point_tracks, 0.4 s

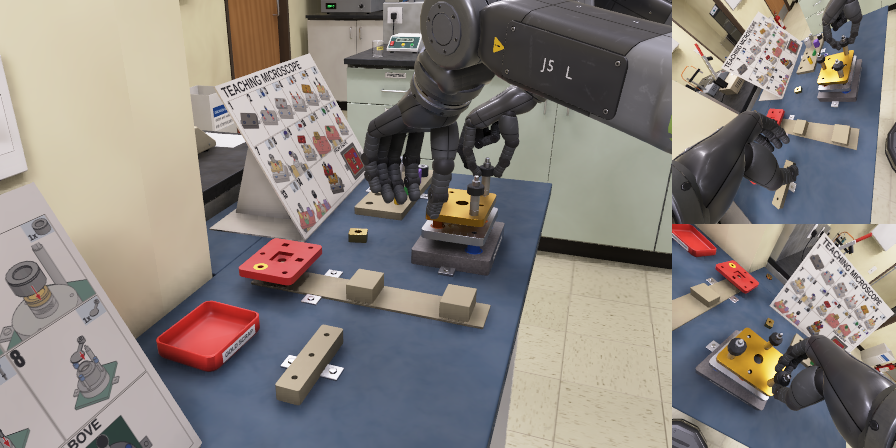R 248 -91 973, 2 92 39, -94 -11 31, 18, tips 15 30 124, 24 61 125, 6 64 126, -10 42 56, -22 42 51. L 95 -29 662, 3 92 40, 38 36 -85, 36, tips 15 -21 124, 21 -72 125, 4 -72 125, -12 -73 122, -27 -75 109. Base. Camera 439, -2 -92 -40
0: (491.6, 94.2, 0.926)
1: (497.6, 168.4, 0.967)
2: (474.1, 166.6, 0.979)
3: (0.015, 0.030, 0.124)
4: (0.024, 0.061, 0.125)
5: (0.006, 0.064, 0.126)
6: (-0.010, 0.042, 0.056)
7: (-0.022, 0.042, 0.051)
10: (423.6, 88.5, 0.614)
11: (433.0, 205.0, 0.638)
12: (407.7, 189.0, 0.686)
13: (0.015, -0.021, 0.124)
14: (0.021, -0.072, 0.125)
15: (0.004, -0.072, 0.125)
16: (-0.012, -0.073, 0.122)
17: (-0.027, -0.075, 0.109)
base: (0.000, 0.000, 0.000)

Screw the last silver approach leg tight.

0: (490.5, 94.1, 0.927)
1: (489.1, 169.2, 0.964)
2: (480.8, 165.4, 0.984)
3: (0.016, 0.043, 0.120)
4: (0.023, 0.056, 0.124)
5: (0.006, 0.056, 0.123)
6: (-0.010, 0.044, 0.056)
7: (-0.021, 0.041, 0.052)
10: (423.3, 88.5, 0.614)
11: (432.6, 204.9, 0.638)
12: (407.5, 188.9, 0.686)
